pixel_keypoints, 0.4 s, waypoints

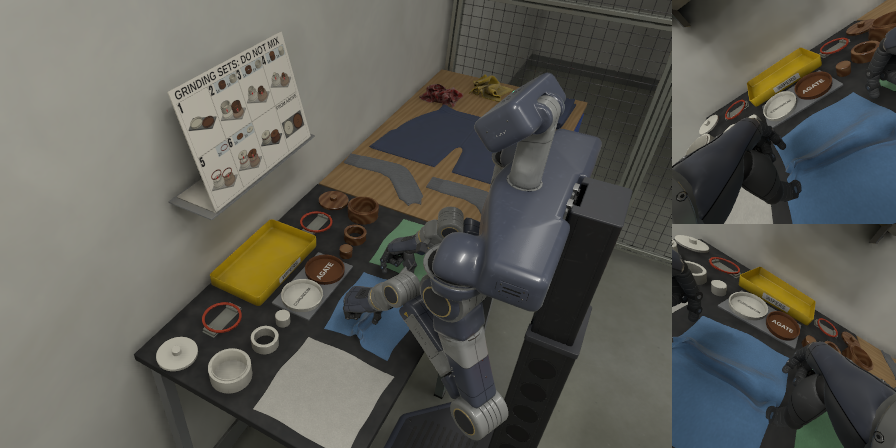R 168 140 1576, -11 85 52, -84 -35 40, 37, tips 15 10 124, 15 80 126, 6 44 75, -10 40 67, -21 39 60. L 71 236 1454, 6 68 74, 85 35 -39, 34, tips 15 -13 125, 15 -79 125, 7 -43 75, -10 -40 66, -21 -39 60. Base. Camera 1170, 1 -78 -63

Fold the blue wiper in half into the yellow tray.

R564524505564581505549572503t500506500i500497500m500500500r500501500l500500501 L524598505533643507518632504t500492499i501509499m500500498r500499499l500500499 B500500500
